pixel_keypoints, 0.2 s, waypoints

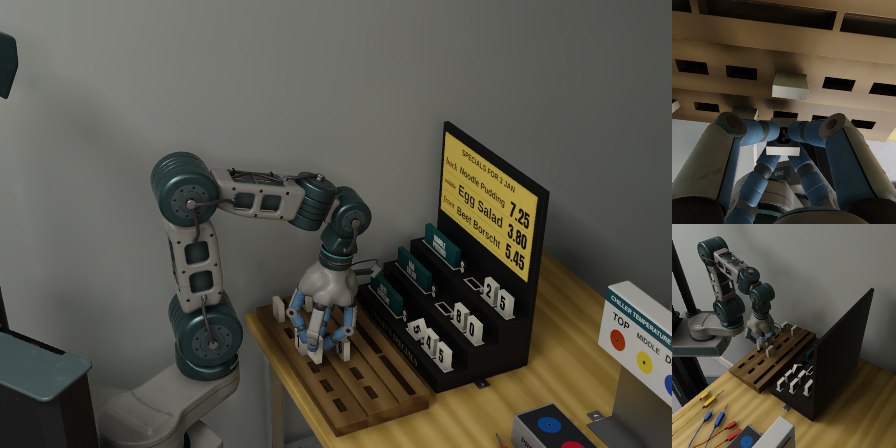R -36 210 1692, -21 88 42, -23 37 -90, 20, tips 0 -20 157, 19 0 157, 0 19 157, -18 0 157. Base. Camera 1101, 0 -87 -49

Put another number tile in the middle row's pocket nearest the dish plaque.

R498561493487640490487651498t500507498i487500494m500487494r512500494 B500500500
